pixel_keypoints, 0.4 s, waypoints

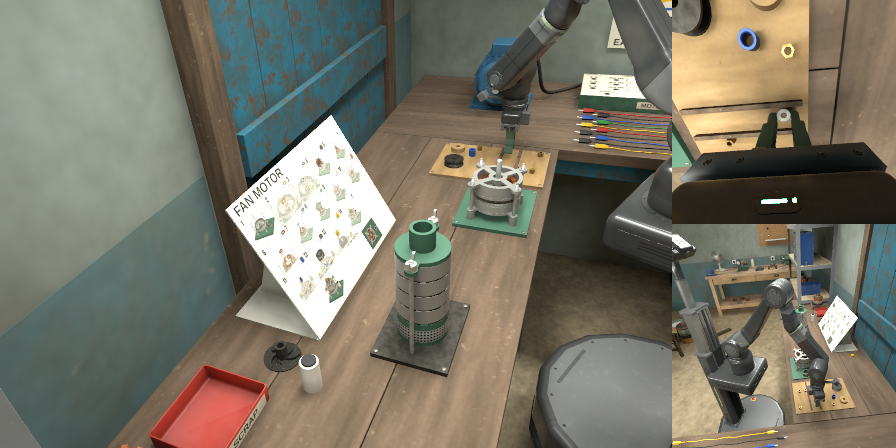R 496 -220 1494, 9 83 56, 40 -54 74, 19. Base. Camera 726, -9 -83 -56

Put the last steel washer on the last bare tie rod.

R673306457668373461670366457 B500500500
